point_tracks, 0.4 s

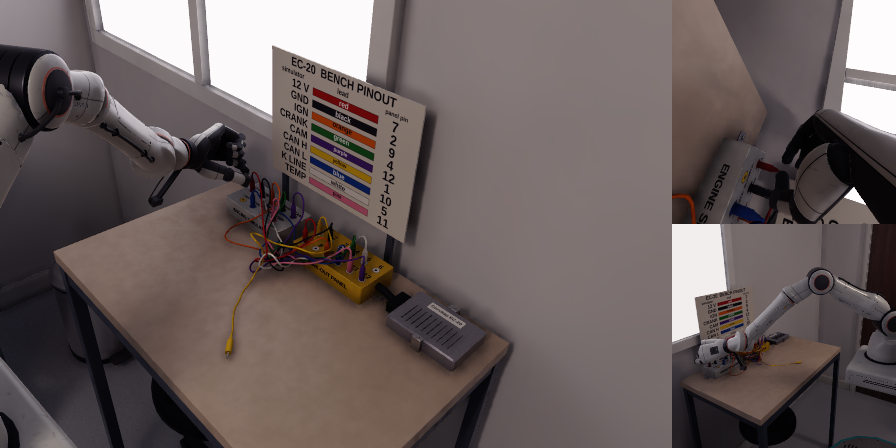R -208 -121 1361, 81 32 50, -26 -56 78, 4, tips 25 48 155, 25 85 157, 9 62 105, -14 57 94, -30 56 84. Base. Camera 778, 6 -82 -57
0: (204.4, 154.9, 1.302)
1: (250.5, 175.8, 1.352)
2: (249.2, 170.9, 1.371)
3: (0.025, 0.048, 0.155)
4: (0.025, 0.085, 0.157)
5: (0.009, 0.062, 0.105)
6: (-0.014, 0.057, 0.094)
7: (-0.030, 0.056, 0.084)
base: (0.000, 0.000, 0.000)

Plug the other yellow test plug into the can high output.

0: (186.9, 162.0, 1.245)
1: (235.9, 176.7, 1.309)
2: (232.8, 171.4, 1.326)
3: (0.024, 0.048, 0.154)
4: (0.025, 0.085, 0.156)
